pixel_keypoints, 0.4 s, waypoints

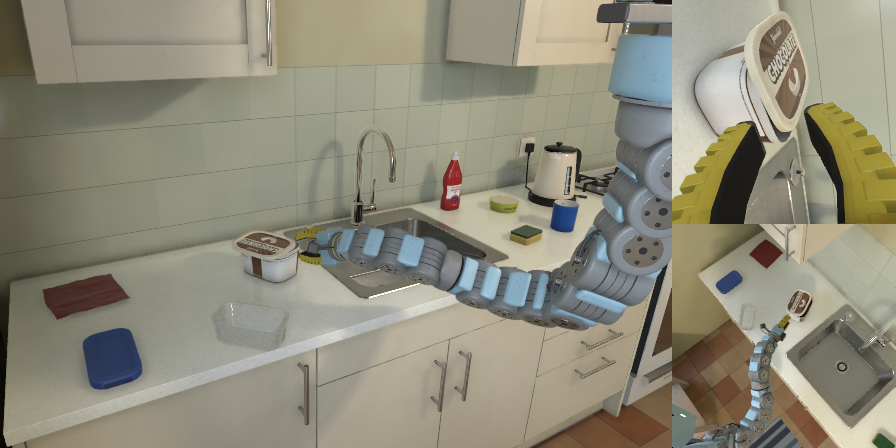R -87 55 1300, -71 2 71, -21 -96 -18, 33. Base. Camera 658, 1 -93 -37

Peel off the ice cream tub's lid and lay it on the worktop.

R477564517438567495435542489 B500500500
